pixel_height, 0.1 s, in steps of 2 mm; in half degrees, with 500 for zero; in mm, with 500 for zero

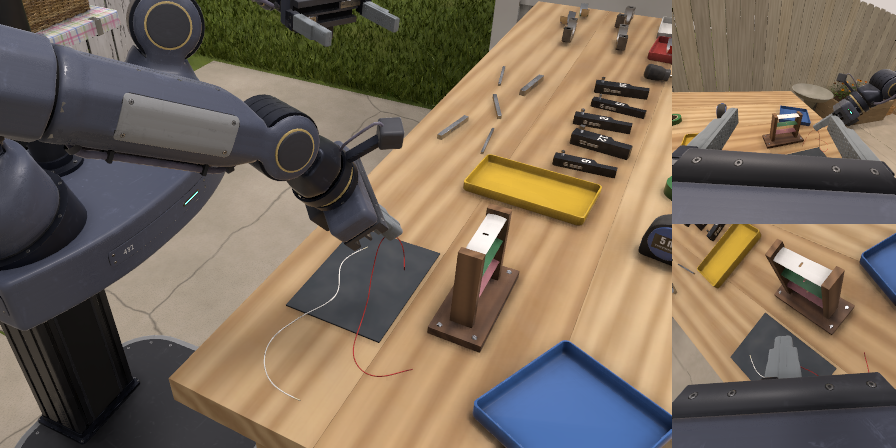R 57 461 613, 55 76 35, 25 25 -93, 0. L 26 311 880, 59 7 -81, -80 -6 -59, 110. Camera 1392, -1 60 80, 100 2 0

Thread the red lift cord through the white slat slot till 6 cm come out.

R397208480510515506500 L358028540
